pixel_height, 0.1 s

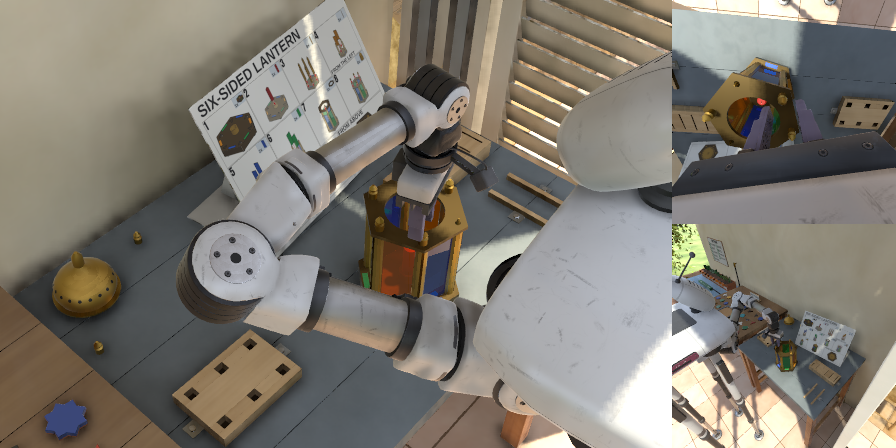R 129 895 864, 0 100 0, -40 0 -91, 32. Base. Camera 1123, 1 72 69, 100 -1 0

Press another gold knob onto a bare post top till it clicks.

R396212240500500502500
